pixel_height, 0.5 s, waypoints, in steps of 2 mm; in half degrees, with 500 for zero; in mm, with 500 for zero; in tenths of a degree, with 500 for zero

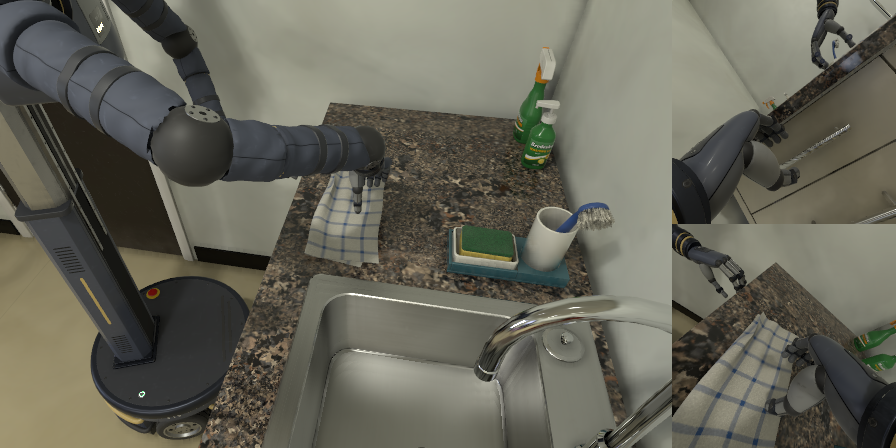R 55 627 735, 1 100 1, 21 -1 98, 70, tips 15 4 125, 21 89 125, 4 89 125, -12 90 122, -28 92 108. L -102 755 992, 80 58 -15, -57 82 11, 48, tips 15 -15 124, 21 -78 125, 4 -79 125, -13 -79 122, -28 -81 109. Base. Camera 1589, 0 70 72, 100 0 0

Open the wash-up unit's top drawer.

R356197473501500500493t500503500i500495500m500495500r500495500l500495501 L305172411500500500491t500495500i500505500m500505500r500505500l500504500 B500500500
